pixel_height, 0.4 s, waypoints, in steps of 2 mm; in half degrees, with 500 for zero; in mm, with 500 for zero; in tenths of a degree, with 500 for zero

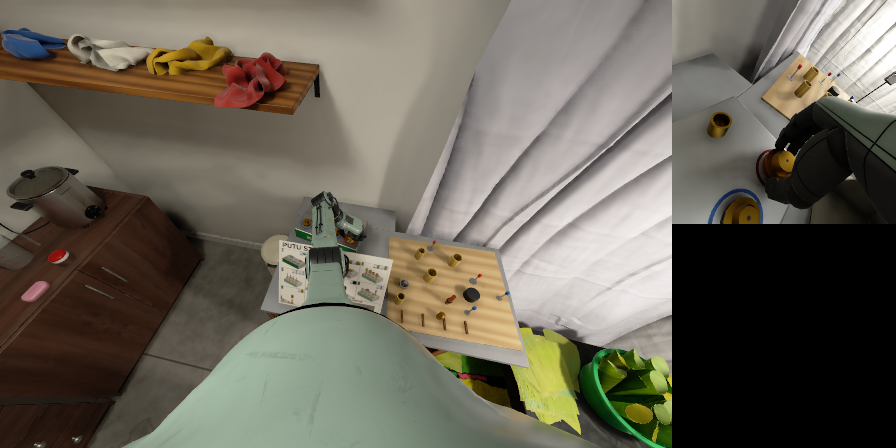R 87 885 593, 0 100 0, 99 0 -14, 42, tips 20 25 148, 31 85 149, 8 86 149, -13 52 67. Base. Camera 1767, 2 80 60, 100 -2 0

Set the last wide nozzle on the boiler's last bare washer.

R350235441500498500499t499500500i500501500m500501500r500499500 B500500500
